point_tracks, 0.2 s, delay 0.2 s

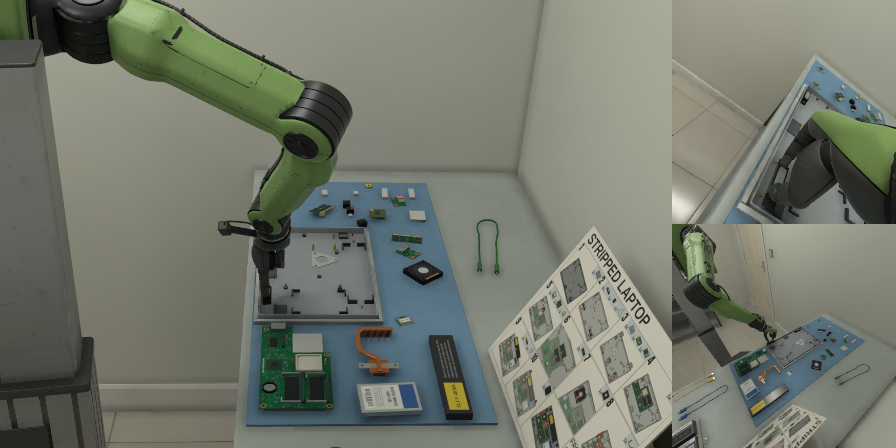R -134 114 1633, -2 92 38, -7 -38 92, 14, tips 15 27 125, 15 67 125, 6 45 63, -10 43 56. Base. Camera 978, 4 -87 -49
0: (263.2, 224.6, 1.586)
1: (263.7, 287.5, 1.617)
2: (263.8, 279.5, 1.648)
3: (0.015, 0.027, 0.125)
4: (0.015, 0.067, 0.125)
5: (0.006, 0.045, 0.063)
6: (-0.010, 0.043, 0.056)
base: (0.000, 0.000, 0.000)

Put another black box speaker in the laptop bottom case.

0: (269.6, 232.1, 1.592)
1: (264.0, 290.4, 1.638)
2: (264.1, 284.8, 1.656)
3: (0.016, 0.040, 0.122)
4: (0.016, 0.056, 0.123)
